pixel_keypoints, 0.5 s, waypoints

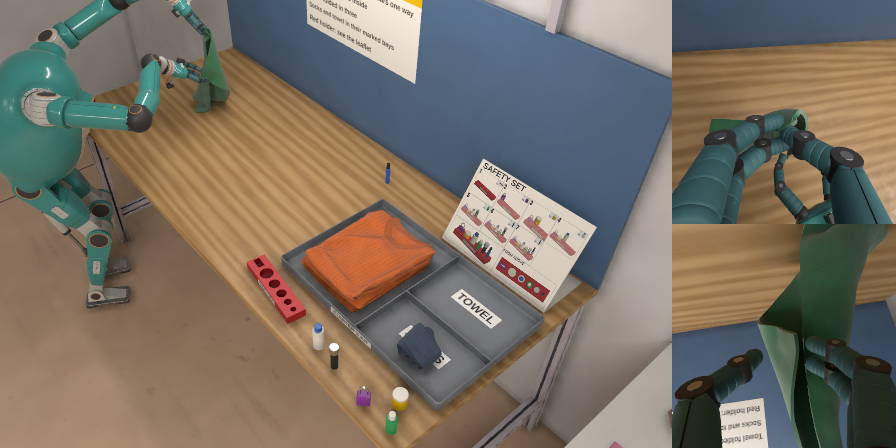R -537 -591 2520, 63 1 78, -62 -60 50, 43, tips 0 -30 146, 12 29 147, -12 30 146. L -519 -755 2471, 55 57 61, 39 48 -79, 0, tips 0 5 143, 12 -8 146, -12 0 143. Base. Camera 1488, -1 -74 -68

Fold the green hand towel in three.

R344270504371283505365274503t500500500i500499500m500500500 L346175500368212500367210500t500484491i500516493m500507497 B500500500
